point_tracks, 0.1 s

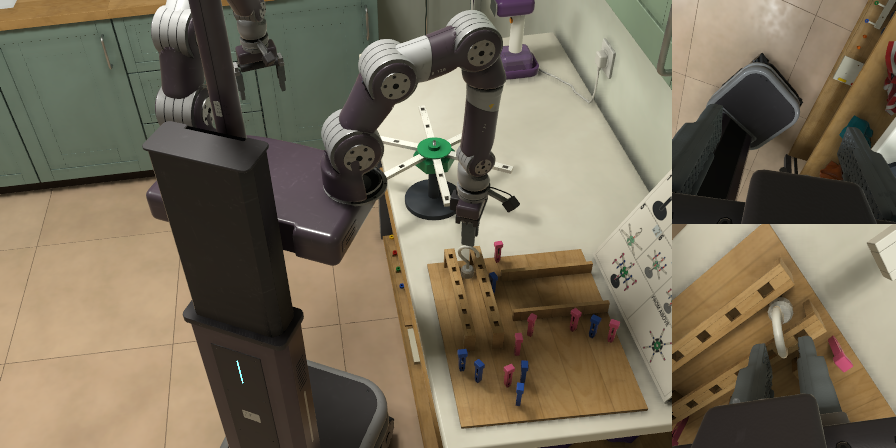R 301 26 1754, 7 73 68, 37 -65 66, 24. L -188 -345 1994, 7 73 68, 96 -24 16, 94. Base. Camera 1363, -7 -73 -68
0: (471.9, 194.3, 1.672)
1: (466.5, 241.0, 1.739)
2: (471.4, 228.1, 1.768)
10: (254.6, 46.3, 1.912)
11: (282.9, 83.2, 2.003)
12: (239.5, 92.8, 1.985)
base: (0.000, 0.000, 0.000)

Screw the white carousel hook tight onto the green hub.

0: (471.0, 197.0, 1.674)
1: (466.0, 243.7, 1.741)
2: (471.2, 230.9, 1.769)
10: (254.6, 46.4, 1.912)
11: (282.9, 83.2, 2.003)
12: (239.5, 92.8, 1.985)
